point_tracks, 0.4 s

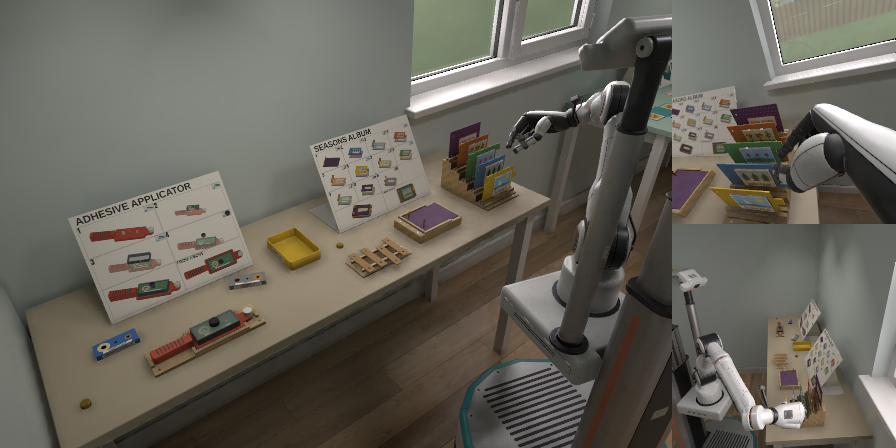R 632 -276 1767, -67 73 13, -45 -54 71, 2, tips 21 49 176, 22 83 178, 9 62 105, -14 57 94, -31 56 85. Base. Camera 924, -4 -84 -54
0: (537.6, 119.3, 1.751)
1: (515.4, 146.4, 1.759)
2: (511.0, 143.7, 1.774)
3: (0.021, 0.049, 0.176)
4: (0.022, 0.083, 0.178)
5: (0.009, 0.062, 0.105)
6: (-0.014, 0.057, 0.094)
7: (-0.031, 0.056, 0.085)
base: (0.000, 0.000, 0.000)

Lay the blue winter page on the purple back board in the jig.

0: (530.6, 126.5, 1.755)
1: (508.7, 153.7, 1.763)
2: (504.3, 151.0, 1.779)
3: (0.021, 0.049, 0.177)
7: (-0.030, 0.056, 0.085)
